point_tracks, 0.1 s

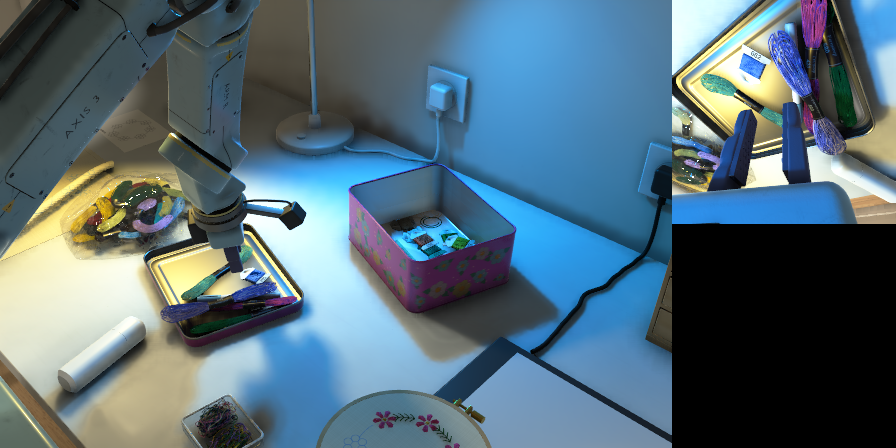R -136 50 993, 9 70 71, 15 70 -70, 25. Camera 684, -2 -82 -58
0: (215.6, 195.8, 0.908)
1: (233.3, 248.0, 1.009)
2: (235.2, 272.4, 0.977)

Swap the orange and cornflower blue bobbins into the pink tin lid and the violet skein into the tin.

0: (196.5, 202.9, 0.893)
1: (220.1, 255.5, 0.993)
2: (229.4, 277.8, 0.962)
